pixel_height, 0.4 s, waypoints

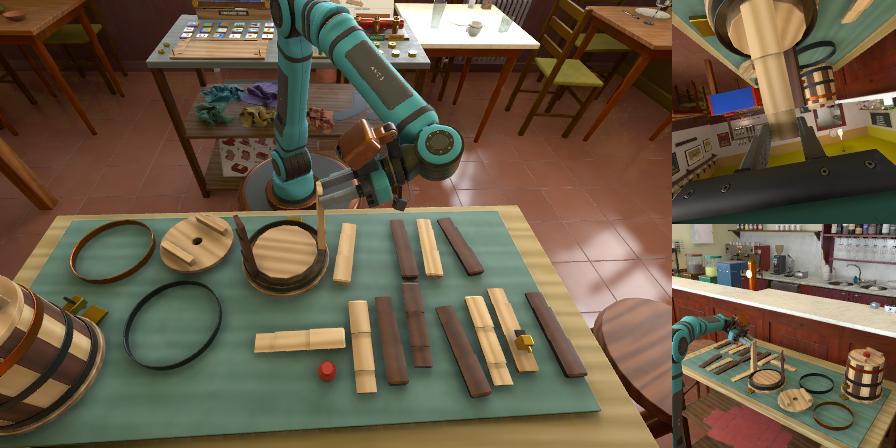R -10 432 445, -93 34 -14, 15 0 -99, 36. Base. Camera 661, 2 76 64, 100 -3 0

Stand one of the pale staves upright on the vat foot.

R323194223500500500464 B500500500
